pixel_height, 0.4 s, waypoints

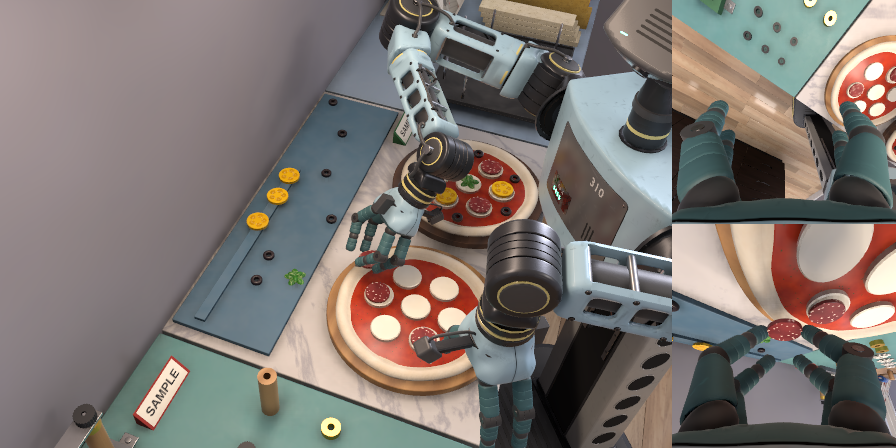R 64 886 749, -54 81 -22, 38 0 -93, 32, tips 19 -23 130, 19 25 131, -19 18 129, -19 -18 129. L 178 697 389, 0 100 0, -22 0 98, 112, tips 19 66 131, 19 -66 131, -19 -66 131, -19 66 131. Base. Camera 964, 1 73 68, 100 -2 0

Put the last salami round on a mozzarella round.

R424267077500497499485t500503499i500494499m500500500r500500500 L481389266500500500500
